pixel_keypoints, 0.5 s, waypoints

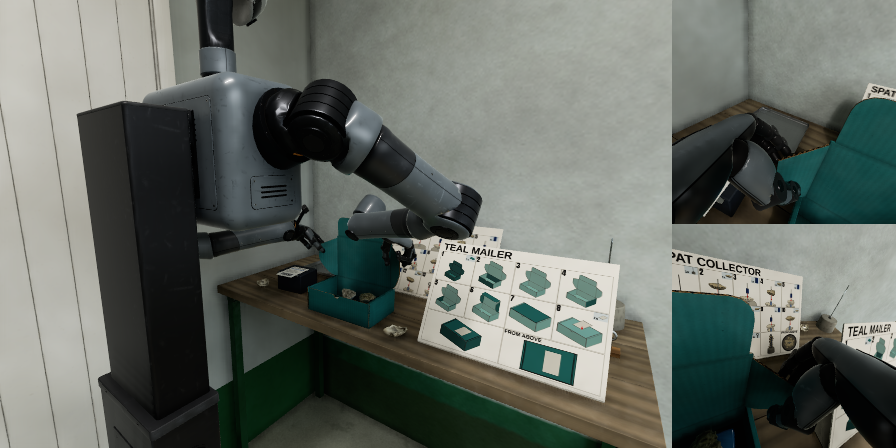R 190 117 1096, -4 87 49, 99 -4 14, 35, tips 17 21 124, 26 72 124, 6 72 125, -13 40 66. L -54 87 1277, 70 69 18, 9 17 -98, 35, tips 17 -21 124, 26 -72 125, 6 -72 125, -13 -40 66. Base. Camera 501, -1 -98 -18

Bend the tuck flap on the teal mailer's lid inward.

R564502495549551494569550497t500500500i500500500m500500500r500500500 L460498500483533503483529495t500500500i500500500m500499500r500500500 B500500500
